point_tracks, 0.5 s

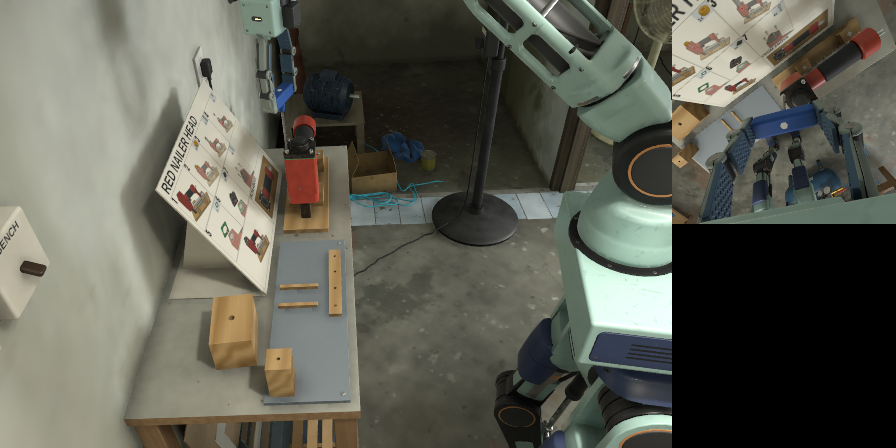R -105 -247 1020, 5 76 65, 35 -62 71, 75. Base. Camera 783, -4 -77 -64
0: (270.8, 26.9, 0.943)
1: (267.6, 102.5, 0.987)
2: (288.9, 79.8, 1.054)
base: (0.000, 0.000, 0.000)

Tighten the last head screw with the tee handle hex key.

0: (270.8, 31.9, 0.950)
1: (255.7, 97.0, 1.025)
2: (300.9, 93.0, 1.029)
